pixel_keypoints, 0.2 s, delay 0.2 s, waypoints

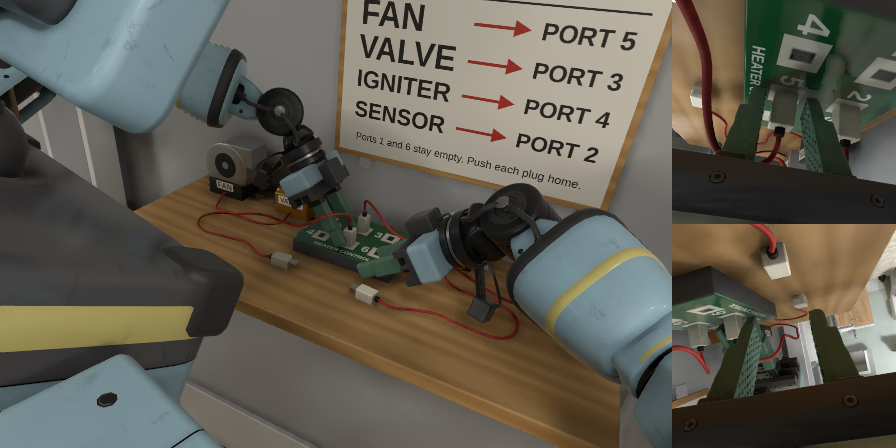R 56 50 663, -69 23 68, -58 38 -72, 40. L 13 14 773, 46 87 18, 47 -41 78, 30. Base. Camera 433, 5 -87 -49

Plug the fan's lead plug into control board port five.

R609553519545564512525589521 L460381488504473492488494486 B500500500
